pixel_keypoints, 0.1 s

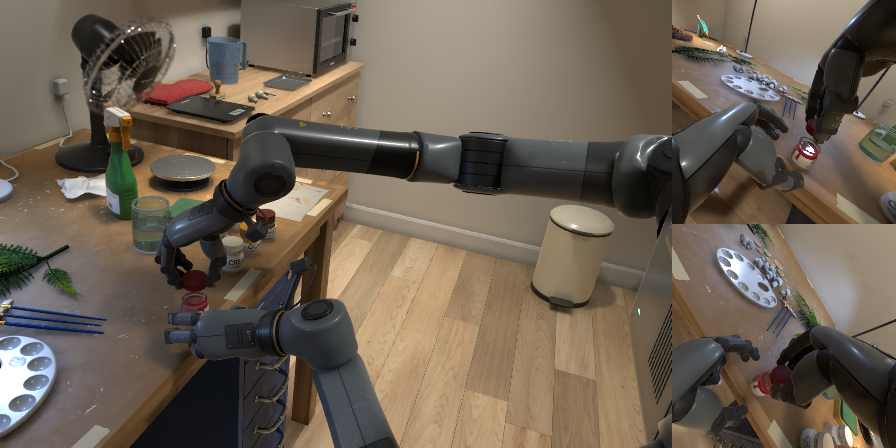R -214 81 889, -9 80 60, -100 -7 -6, 29, tips 17 24 123, 25 68 125, 6 71 125, -14 63 121. L -200 146 889, -48 7 87, 87 -8 48, 66, tips 17 -5 124, 27 -88 125, 6 -88 125, -13 -40 67. Camera 570, 9 -89 -44

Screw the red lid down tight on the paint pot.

R354488502370584501347582502t503522494i499487497m500490497r500501500 L393651502393635501340648503t500499500i500502500m500503500r500500500
